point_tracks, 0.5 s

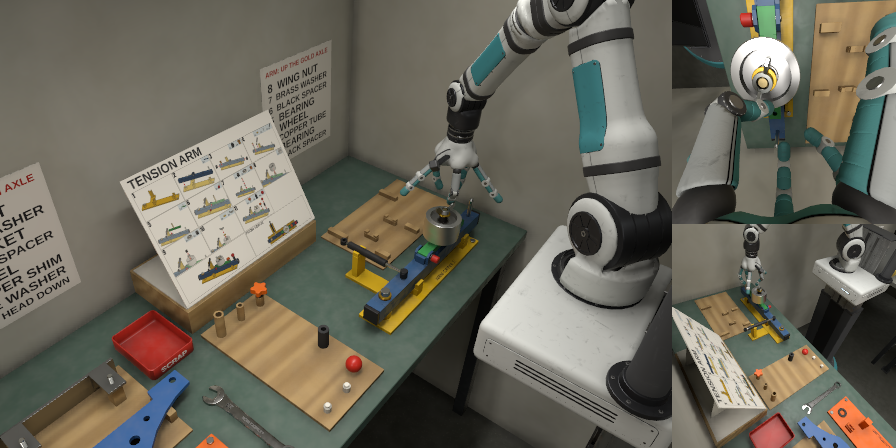R 276 -79 1368, -3 79 61, 8 -61 79, 53, tips 0 -33 146, 112 -36 129, 21 29 146, -21 28 147, -111 -36 131. Base. Camera 953, 2 -79 -61
0: (456.5, 147.6, 1.295)
1: (449.8, 199.3, 1.339)
2: (447.4, 182.4, 1.397)
3: (0.000, -0.033, 0.146)
4: (0.112, -0.036, 0.129)
5: (0.021, 0.029, 0.146)
6: (-0.021, 0.028, 0.147)
7: (-0.111, -0.036, 0.131)
base: (0.000, 0.000, 0.000)

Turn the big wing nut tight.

0: (455.1, 147.9, 1.261)
1: (456.0, 200.4, 1.308)
2: (439.0, 183.9, 1.362)
3: (0.000, -0.035, 0.147)
5: (0.021, 0.029, 0.147)
7: (-0.114, -0.037, 0.128)
